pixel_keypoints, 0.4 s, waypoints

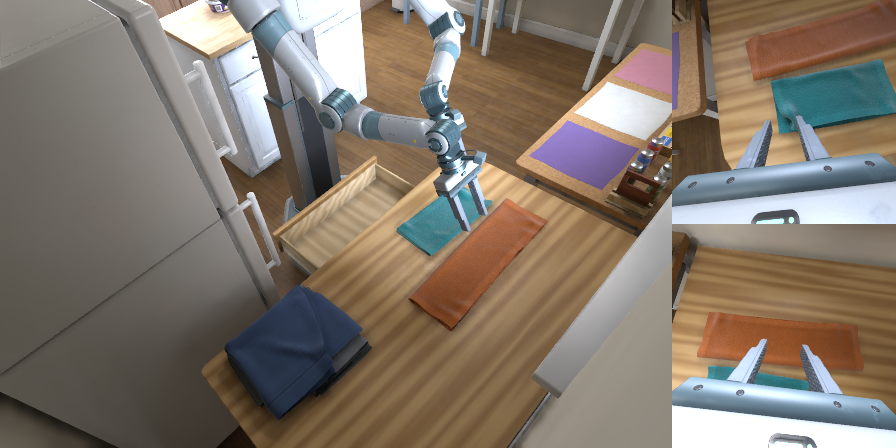R 379 -14 1183, 44 78 44, -73 60 -33, 63. L 404 -180 1416, 40 84 37, -80 52 -30, 45. Base. Camera 1882, -12 -63 -76

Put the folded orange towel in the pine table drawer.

R639439478659482482641508478 L610368500614424500628410500 B500500500
